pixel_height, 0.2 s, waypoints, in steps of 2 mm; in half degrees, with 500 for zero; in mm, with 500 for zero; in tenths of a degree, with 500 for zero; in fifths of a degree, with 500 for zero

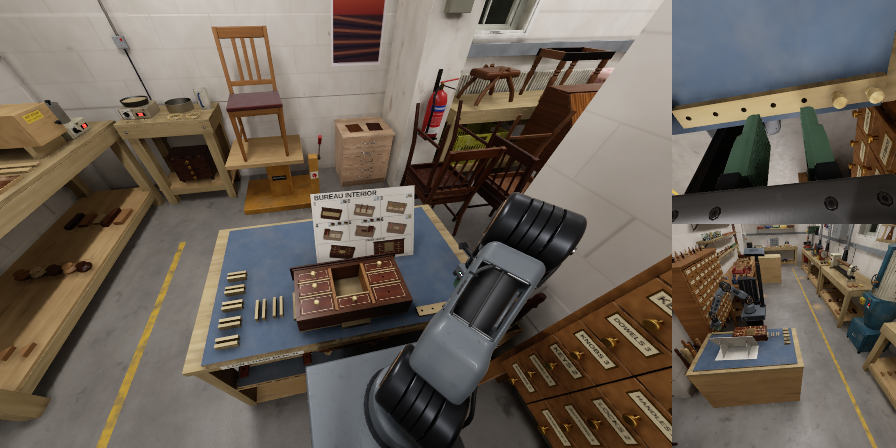R 438 690 400, -1 100 0, 98 1 18, 30. Base. Head -11 44. Camera 1562, 0 70 71, 100 0 0

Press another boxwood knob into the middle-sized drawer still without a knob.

R475290429500500499500 B500500500 E499500
